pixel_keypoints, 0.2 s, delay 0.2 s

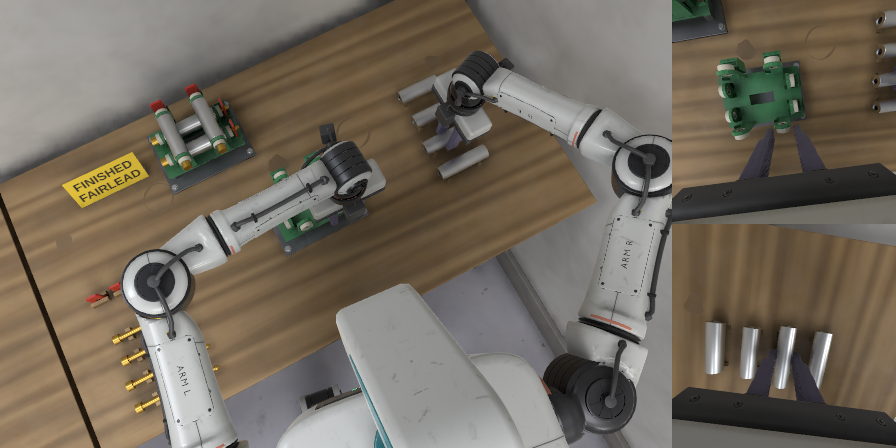R 232 -183 1180, 1 23 97, 46 86 -21, 29. L 15 -22 1065, 1 23 97, 89 -44 10, 36. Base. Camera 1128, -1 -24 -97

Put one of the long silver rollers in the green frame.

R622327488606353488615376490 L508456484520474485496491486
